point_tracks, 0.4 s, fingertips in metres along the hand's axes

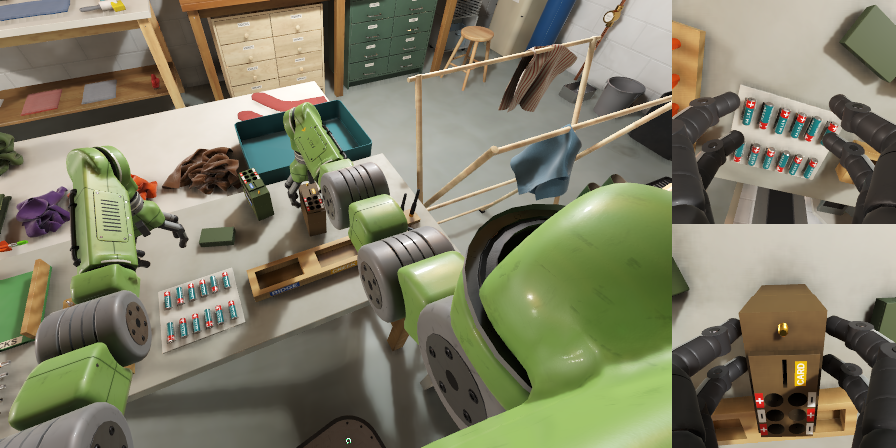R -77 -81 933, 0 62 78, 96 -22 18, 64, tips 18 -40 147, 18 40 147, -18 40 147, -18 -40 147. L -422 58 755, 0 61 79, 78 -50 39, 71, tips 18 44 147, 18 -43 146, -18 -43 146, -18 44 146. Base. Camera 1620, 0 -62 -79
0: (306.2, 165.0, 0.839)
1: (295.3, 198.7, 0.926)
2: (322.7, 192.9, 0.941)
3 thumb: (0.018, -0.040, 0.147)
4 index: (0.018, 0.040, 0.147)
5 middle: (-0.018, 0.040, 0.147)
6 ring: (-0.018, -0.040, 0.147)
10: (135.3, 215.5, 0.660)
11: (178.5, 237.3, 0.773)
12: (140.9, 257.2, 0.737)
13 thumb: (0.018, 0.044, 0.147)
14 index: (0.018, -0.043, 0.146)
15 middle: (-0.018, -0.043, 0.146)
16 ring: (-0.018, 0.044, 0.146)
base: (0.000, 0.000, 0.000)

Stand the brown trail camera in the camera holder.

0: (306.3, 165.1, 0.839)
1: (300.4, 197.7, 0.929)
2: (317.8, 194.0, 0.938)
3 thumb: (0.018, -0.011, 0.140)
4 index: (0.018, 0.002, 0.136)
5 middle: (-0.018, 0.002, 0.136)
6 ring: (-0.018, -0.003, 0.136)
10: (135.2, 215.5, 0.660)
11: (178.5, 237.3, 0.773)
12: (140.8, 257.3, 0.737)
14 index: (0.018, -0.044, 0.146)
15 middle: (-0.018, -0.044, 0.146)
